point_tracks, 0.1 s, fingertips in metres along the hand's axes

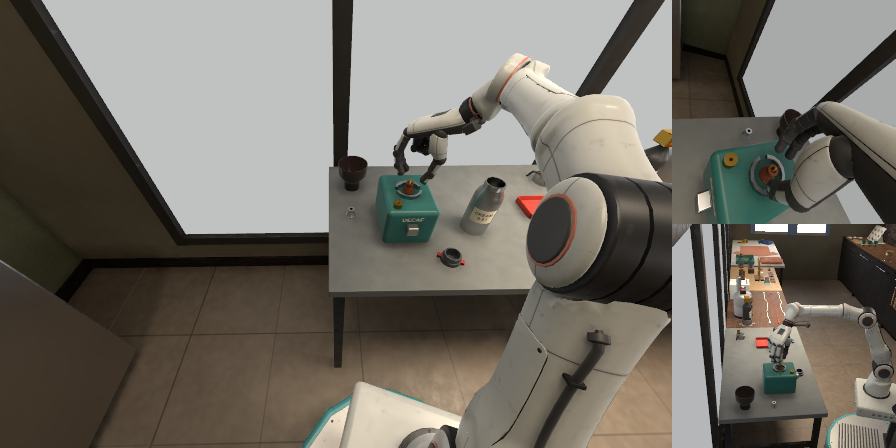R 217 -144 728, -4 69 72, -73 -52 45, 44, tips 21 33 176, 34 98 178, 9 99 178, -14 58 91, -30 57 83. Base. Camera 633, 0 -70 -72
0: (425.6, 130.6, 0.642)
1: (423.1, 176.4, 0.713)
2: (403.3, 166.6, 0.743)
3 thumb: (0.021, 0.033, 0.176)
4 index: (0.034, 0.098, 0.178)
5 middle: (0.009, 0.099, 0.178)
6 ring: (-0.014, 0.058, 0.091)
7 little: (-0.030, 0.057, 0.083)
base: (0.000, 0.000, 0.000)

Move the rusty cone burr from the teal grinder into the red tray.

0: (425.3, 131.2, 0.642)
1: (422.9, 176.7, 0.715)
2: (403.1, 166.9, 0.744)
3 thumb: (0.021, 0.034, 0.176)
4 index: (0.034, 0.099, 0.178)
6 ring: (-0.014, 0.057, 0.094)
7 little: (-0.031, 0.056, 0.084)
base: (0.000, 0.000, -0.001)
